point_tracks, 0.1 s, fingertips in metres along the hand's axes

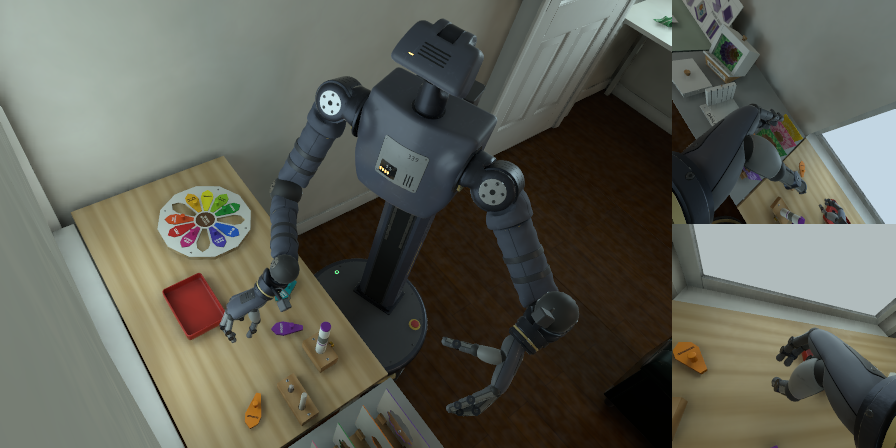R -246 288 1312, -12 84 53, -95 5 -29, 26, tips 15 27 124, 24 67 126, 6 67 125, -10 40 66, -21 39 59. L 212 277 929, -93 12 33, -2 -96 30, 96, tips 15 12 123, 21 -106 124, 4 -106 125, -13 -107 122, -28 -104 102. Base. Camera 1317, 12 -61 -78
0: (241.4, 298.8, 1.248)
1: (249.2, 332.8, 1.319)
2: (231.5, 334.7, 1.305)
3 thumb: (0.015, 0.027, 0.124)
4 index: (0.024, 0.067, 0.126)
5 middle: (0.006, 0.067, 0.125)
6 ring: (-0.010, 0.040, 0.066)
7 little: (-0.021, 0.039, 0.059)
10: (518.7, 372.1, 0.889)
11: (447.3, 341.2, 0.946)
12: (452.6, 407.0, 0.912)
13 thumb: (0.015, 0.012, 0.123)
14 index: (0.021, -0.106, 0.124)
15 middle: (0.004, -0.106, 0.125)
16 ring: (-0.013, -0.107, 0.122)
17 little: (-0.028, -0.104, 0.102)
base: (0.000, 0.000, 0.000)

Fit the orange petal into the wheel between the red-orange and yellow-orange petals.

0: (242.6, 315.1, 1.227)
1: (252.8, 348.0, 1.299)
2: (235.4, 352.8, 1.281)
4 index: (0.024, 0.068, 0.126)
6 ring: (-0.010, 0.040, 0.065)
10: (518.9, 372.1, 0.888)
11: (447.4, 341.2, 0.946)
12: (452.7, 407.0, 0.911)
